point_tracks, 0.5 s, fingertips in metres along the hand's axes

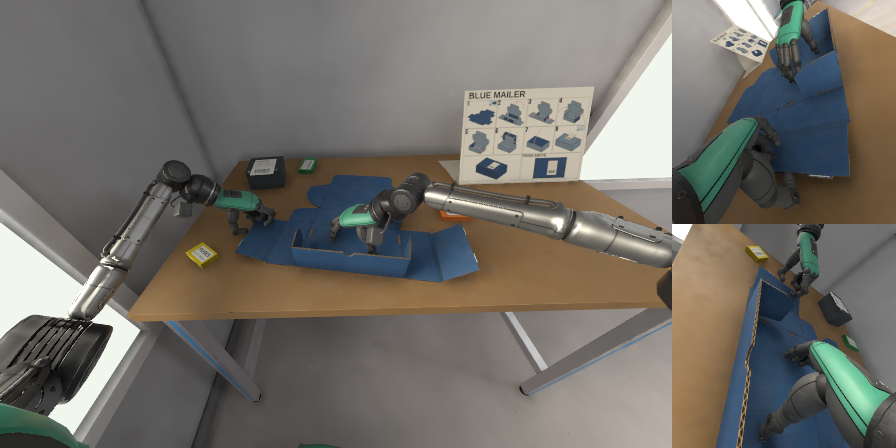R 43 53 562, 4 70 72, -84 -36 40, 96, tips 15 -13 123, 21 105 124, 4 106 125, -13 107 122, -28 104 102. L -214 16 611, 14 72 67, -93 33 -17, 26, tips 17 -19 106, 16 -76 107, 6 -44 75, -10 -40 66, -21 -39 59. Base. Camera 419, -3 -76 -65
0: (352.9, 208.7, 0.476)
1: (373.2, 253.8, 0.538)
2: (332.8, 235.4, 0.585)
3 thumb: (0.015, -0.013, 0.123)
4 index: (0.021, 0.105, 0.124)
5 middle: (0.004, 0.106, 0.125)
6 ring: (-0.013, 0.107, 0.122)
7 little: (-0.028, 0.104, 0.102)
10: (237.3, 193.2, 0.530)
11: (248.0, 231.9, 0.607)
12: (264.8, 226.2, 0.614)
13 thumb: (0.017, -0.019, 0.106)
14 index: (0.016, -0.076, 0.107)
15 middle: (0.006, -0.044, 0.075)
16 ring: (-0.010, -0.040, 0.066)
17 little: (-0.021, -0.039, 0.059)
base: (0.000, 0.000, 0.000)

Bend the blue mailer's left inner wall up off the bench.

0: (353.5, 216.6, 0.491)
1: (371.6, 259.4, 0.554)
2: (334.6, 242.2, 0.598)
3 thumb: (0.021, 0.007, 0.127)
5 middle: (0.005, 0.106, 0.127)
6 ring: (-0.013, 0.106, 0.122)
7 little: (-0.029, 0.104, 0.102)
10: (239.6, 190.3, 0.526)
11: (250.2, 229.7, 0.603)
12: (266.7, 224.0, 0.611)
13 thumb: (0.021, -0.019, 0.105)
15 middle: (0.006, -0.043, 0.074)
16 ring: (-0.010, -0.040, 0.065)
